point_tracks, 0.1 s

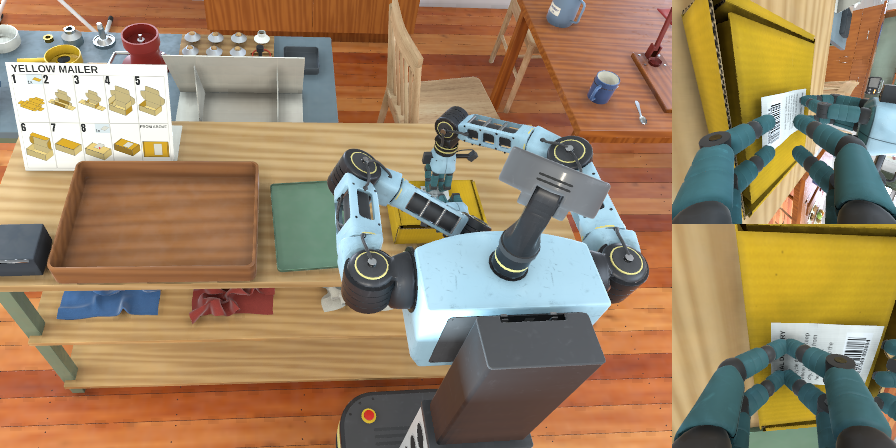R 274 -104 1589, -6 66 75, 9 75 -66, 0, tips 19 -3 129, 19 7 131, -19 4 131, -19 -5 130. L 283 -38 1511, -11 -27 96, 0 -96 -28, 17, tips 19 17 131, 19 -16 131, -19 -17 131, -19 17 131. Base. Camera 1275, 7 -60 -79
0: (442.9, 152.9, 1.500)
1: (433.3, 183.0, 1.596)
2: (434.7, 188.1, 1.583)
3: (0.019, -0.003, 0.129)
4: (0.019, 0.007, 0.131)
5: (-0.019, 0.004, 0.131)
6: (-0.019, -0.005, 0.130)
10: (457.0, 220.7, 1.397)
11: (443.0, 201.6, 1.506)
12: (442.4, 215.1, 1.516)
13: (0.019, 0.017, 0.131)
14: (0.019, -0.016, 0.131)
15: (-0.019, -0.017, 0.131)
16: (-0.019, 0.017, 0.131)
base: (0.000, 0.000, 0.000)

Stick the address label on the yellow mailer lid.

0: (442.4, 154.3, 1.504)
1: (433.2, 184.2, 1.601)
2: (434.7, 189.3, 1.588)
3: (0.019, 0.022, 0.112)
4: (0.019, -0.030, 0.101)
5: (-0.019, -0.034, 0.099)
6: (-0.019, 0.031, 0.101)
10: (457.2, 220.1, 1.398)
11: (443.3, 201.1, 1.508)
12: (442.6, 214.7, 1.518)
14: (0.019, -0.017, 0.131)
15: (-0.019, -0.017, 0.130)
